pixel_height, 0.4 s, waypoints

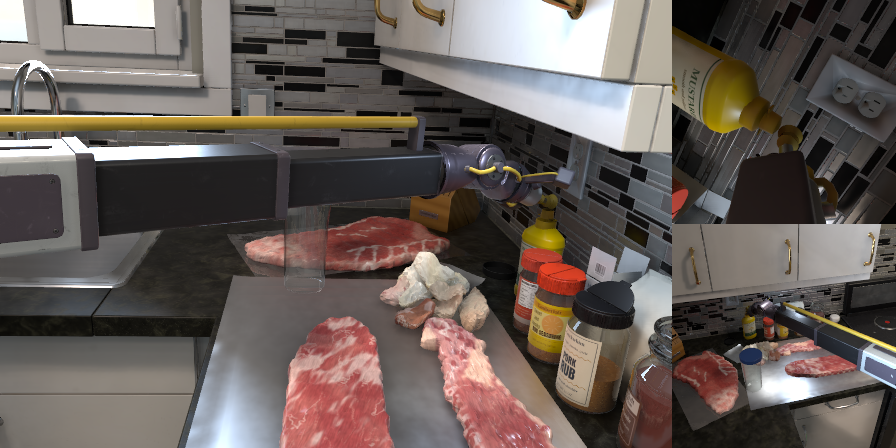R 379 259 934, 81 40 43, 2 -75 66, 40. Camera 439, 1 31 95, 100 -4 0

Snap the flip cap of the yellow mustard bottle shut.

R548199190501500497500
